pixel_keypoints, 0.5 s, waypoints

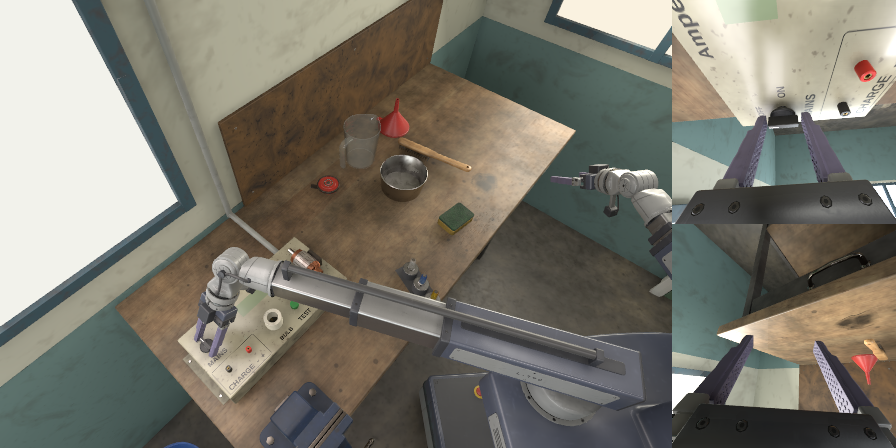R 690 -138 1185, -11 -18 98, -99 14 -9, 80. L -304 281 938, -36 82 44, 75 54 -39, 45. Camera 1010, 0 -57 -82

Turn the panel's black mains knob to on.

R761434500 L383623498373682509368672491
